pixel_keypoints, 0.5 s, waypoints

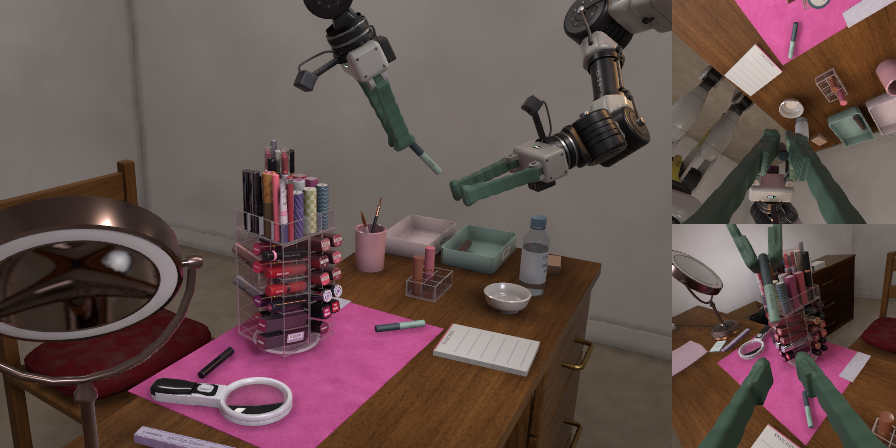R 209 -53 1189, -92 37 -16, -26 -25 93, 26. L 99 -132 1131, 45 79 42, -25 -34 91, 10. Camera 580, 1 -94 -33

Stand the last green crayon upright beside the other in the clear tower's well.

R645481509601567529590552528 L496160481493283469497286477
